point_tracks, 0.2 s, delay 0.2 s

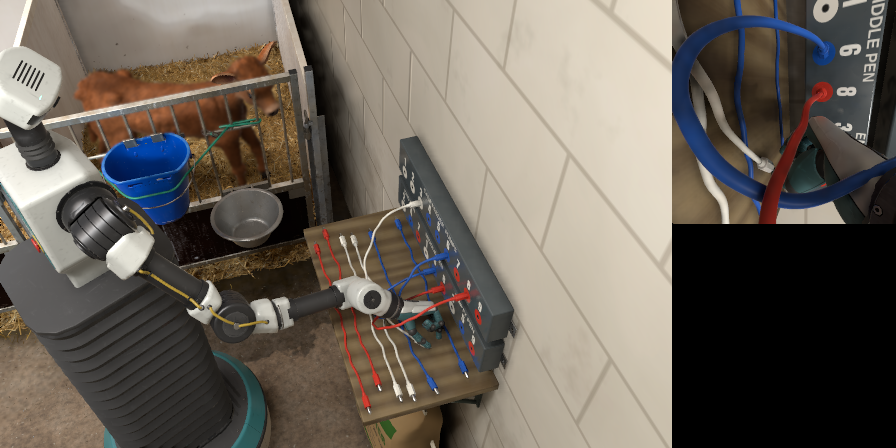R 236 281 1523, 48 86 17, 76 -51 41, 12, tips 15 27 124, 16 65 125, 6 43 74, -10 41 65, -22 39 59. Base. Camera 1350, -5 -67 -74
0: (409.0, 296.9, 1.502)
1: (427.0, 341.8, 1.517)
2: (436.1, 334.2, 1.530)
3: (0.015, 0.027, 0.124)
4: (0.016, 0.065, 0.125)
5: (0.006, 0.043, 0.074)
6: (-0.010, 0.041, 0.065)
7: (-0.022, 0.039, 0.059)
base: (0.000, 0.000, 0.000)

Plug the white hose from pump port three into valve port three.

0: (400.7, 289.4, 1.491)
1: (420.1, 334.6, 1.502)
2: (428.8, 327.4, 1.515)
3: (0.016, 0.029, 0.125)
4: (0.015, 0.066, 0.125)
5: (0.006, 0.044, 0.074)
6: (-0.010, 0.041, 0.066)
7: (-0.021, 0.039, 0.060)
